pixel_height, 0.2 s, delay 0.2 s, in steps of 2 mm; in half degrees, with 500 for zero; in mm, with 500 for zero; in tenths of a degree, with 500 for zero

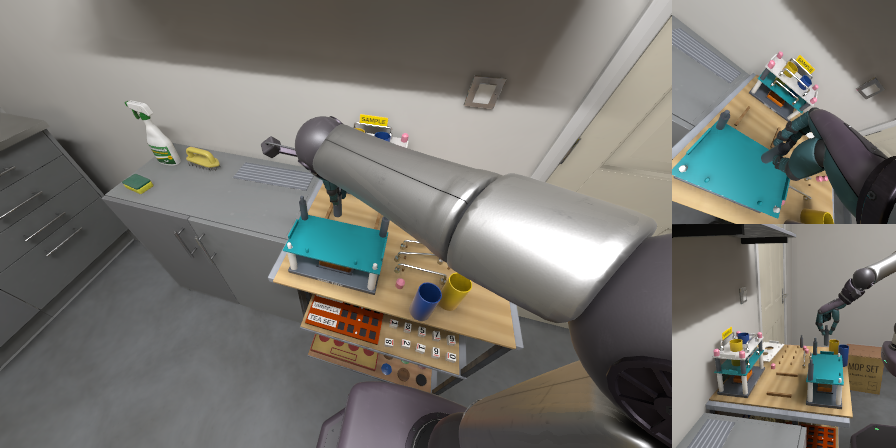R 4 404 444, 2 100 4, 29 -4 96, 10, tips 15 31 124, 25 57 126, 5 56 125, -10 43 56, -22 42 51. Base. Camera 1517, 0 75 66, 100 0 0

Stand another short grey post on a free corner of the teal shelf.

R288209545500500500490t501518494i496486494m501491495r500500500l501499501
